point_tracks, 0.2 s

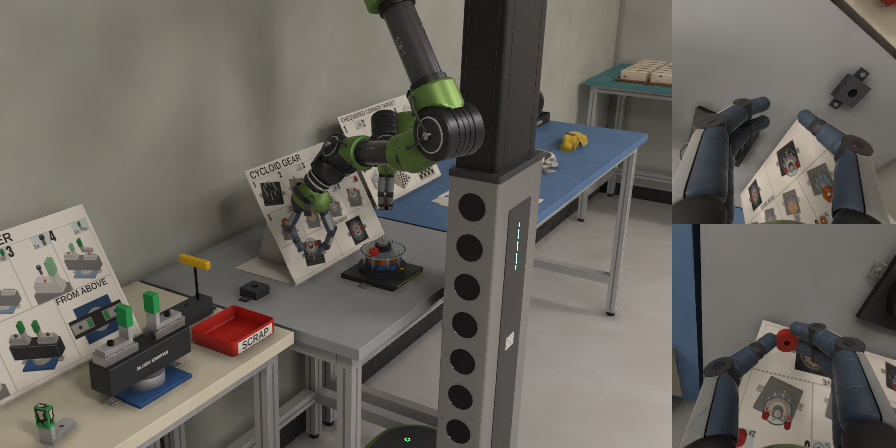R 139 -58 2316, 0 94 35, -18 35 -92, 15, tips 0 -16 145, 12 15 146, -12 18 146. L -57 51 1960, -1 94 35, -99 -6 14, 30, tips 0 24 145, 12 -24 146, -12 -23 146. Base. Camera 856, 0 -94 -35
0: (387.1, 159.1, 2.274)
1: (387.0, 199.6, 2.333)
2: (385.5, 203.8, 2.300)
3: (0.000, -0.016, 0.145)
4: (0.012, 0.015, 0.146)
5: (-0.012, 0.018, 0.146)
10: (310.0, 195.5, 1.919)
11: (299.4, 244.5, 1.964)
12: (320.9, 245.9, 1.957)
13: (0.000, 0.024, 0.145)
14: (0.012, -0.024, 0.146)
15: (-0.012, -0.023, 0.146)
base: (0.000, 0.000, 0.000)

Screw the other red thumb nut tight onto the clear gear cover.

0: (383.7, 158.9, 2.230)
1: (380.7, 201.4, 2.280)
2: (384.3, 203.6, 2.262)
3: (0.000, -0.007, 0.142)
4: (0.012, 0.010, 0.144)
5: (-0.012, 0.008, 0.143)
10: (310.1, 195.5, 1.919)
11: (299.4, 244.5, 1.964)
12: (320.9, 245.9, 1.957)
13: (0.000, 0.024, 0.144)
15: (-0.012, -0.024, 0.147)
